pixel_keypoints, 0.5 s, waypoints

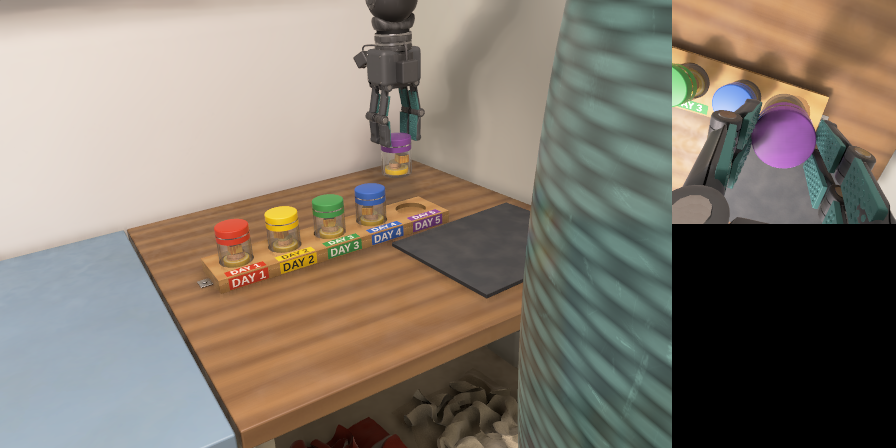R 108 -167 1046, 7 91 40, 87 -25 43, 51. Base. Camera 447, -8 -91 -40

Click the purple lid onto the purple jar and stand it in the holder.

R570309523558412525585401520 B500500500
